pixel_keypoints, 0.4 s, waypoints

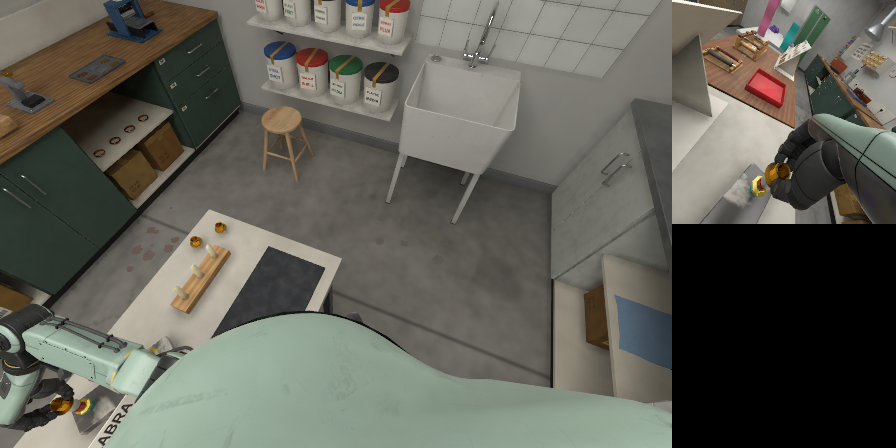R -649 417 692, 0 57 82, -61 66 -45, 21, tips 19 36 149, 31 76 150, 8 76 150, -14 52 67. Base. Camera 953, 0 -56 -83

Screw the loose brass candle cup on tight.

R176760499228763490216769509t502510497i499496498m500495498r500500500
